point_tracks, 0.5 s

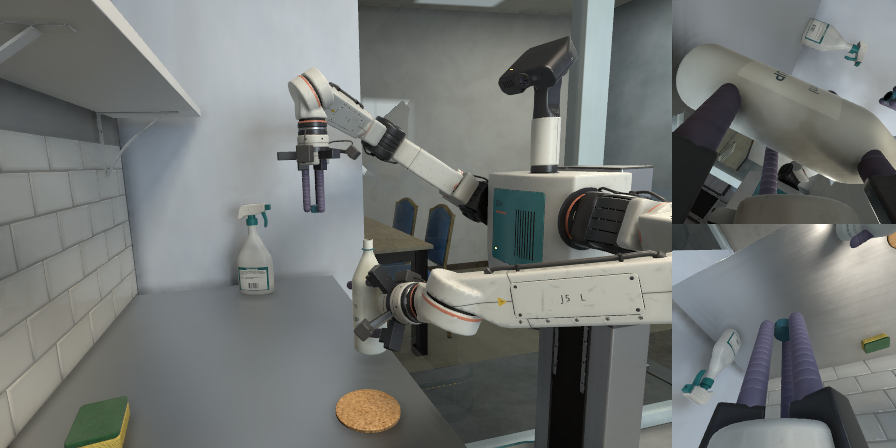R -45 -39 869, 4 98 17, 63 11 -77, 23. L 63 161 766, -43 21 88, -61 -78 -11, 88. Camera 382, -4 -99 -16
0: (312.6, 151.2, 0.848)
1: (309.5, 205.0, 0.885)
2: (320.8, 206.5, 0.852)
10: (402.4, 302.6, 0.661)
11: (350.2, 283.5, 0.760)
12: (383.3, 325.4, 0.772)

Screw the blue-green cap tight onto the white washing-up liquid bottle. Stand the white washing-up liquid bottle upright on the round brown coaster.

0: (347.9, 149.3, 0.728)
1: (340.5, 213.0, 0.748)
2: (359.5, 212.2, 0.749)
10: (403.1, 302.8, 0.657)
11: (351.4, 284.9, 0.757)
12: (382.9, 324.9, 0.768)
